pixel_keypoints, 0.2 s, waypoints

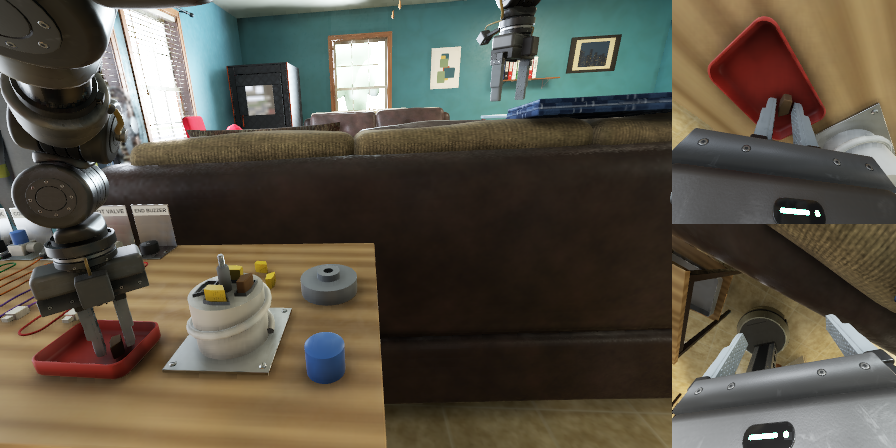R 399 -298 770, 5 94 33, 77 -25 59, 110. L -301 158 453, 5 94 33, 81 -23 54, 23. Camera 311, -5 -94 -33

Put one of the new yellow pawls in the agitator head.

R677219500 L253552499297661499261680499
